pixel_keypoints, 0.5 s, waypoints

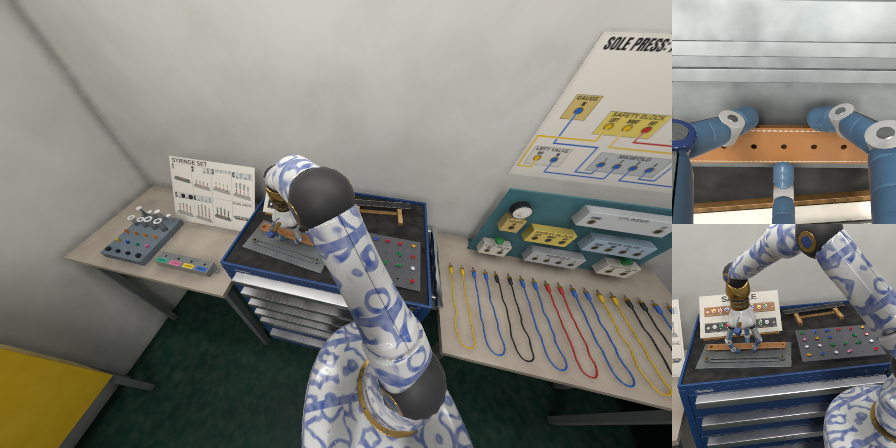R -157 45 795, 1 67 74, -64 -57 52, 46, tips 0 -31 146, 25 14 146, -29 16 146. Base. Camera 1605, 0 -67 -74

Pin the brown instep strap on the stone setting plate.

R449482501461529494449507506t500490501i510507501m493504501 B500500500
